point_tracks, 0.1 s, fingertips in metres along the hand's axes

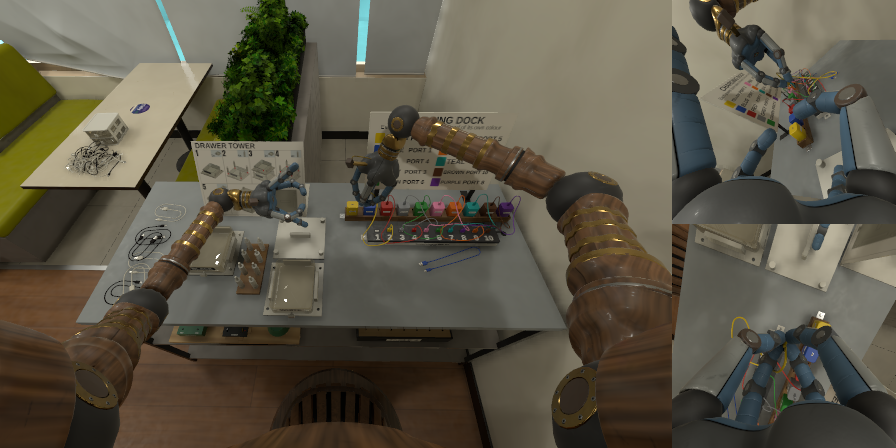R 93 -81 891, -30 66 68, 40 -56 72, 2, tips 0 -10 178, 14 1 177, -1 12 178, -13 -1 179. L -102 -83 894, 100 -1 0, 0 81 -59, 40, tips 0 30 162, 146 0 157, 0 -30 163, -145 0 158. Base. Head 0 54. Camera 887, 0 -58 -81
0: (377.3, 170.3, 0.809)
1: (361.5, 200.5, 0.883)
2: (363.7, 197.3, 0.899)
3 thumb: (0.000, -0.010, 0.178)
4 index: (0.014, 0.001, 0.177)
5 middle: (-0.001, 0.012, 0.178)
6 ring: (-0.013, -0.001, 0.179)
10: (269.0, 198.7, 0.895)
11: (304.0, 205.4, 0.877)
12: (305.2, 191.9, 0.912)
13 thumb: (0.000, 0.030, 0.162)
14 index: (0.146, 0.000, 0.157)
15 middle: (0.000, -0.030, 0.163)
16 ring: (-0.145, 0.000, 0.158)
base: (0.000, 0.000, 0.000)
head: (-0.002, 0.942)

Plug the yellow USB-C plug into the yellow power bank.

0: (366.2, 164.1, 0.844)
1: (357.9, 193.8, 0.927)
2: (359.0, 190.2, 0.940)
3 thumb: (0.000, 0.000, 0.173)
4 index: (0.001, 0.000, 0.170)
5 middle: (0.000, -0.001, 0.171)
6 ring: (0.003, 0.000, 0.170)
10: (268.9, 198.6, 0.896)
11: (303.8, 205.5, 0.878)
12: (305.1, 191.9, 0.913)
13 thumb: (0.000, 0.031, 0.163)
14 index: (0.146, 0.000, 0.158)
head: (-0.001, 0.943)
